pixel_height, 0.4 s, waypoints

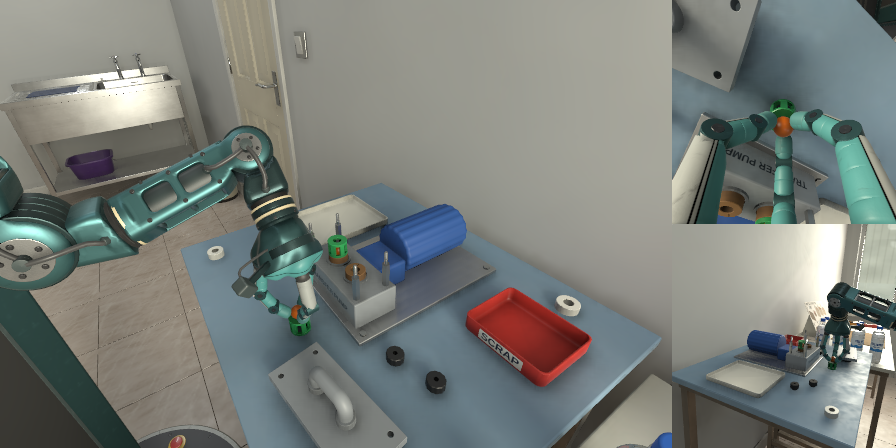R -87 389 387, 0 100 0, -57 0 82, 17, tips 0 -17 152, 14 8 152, -15 8 152. Base. Camera 435, -3 52 85, 100 6 0

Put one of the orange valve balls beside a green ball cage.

R296307045500500500502t500499500i501501500m499500500
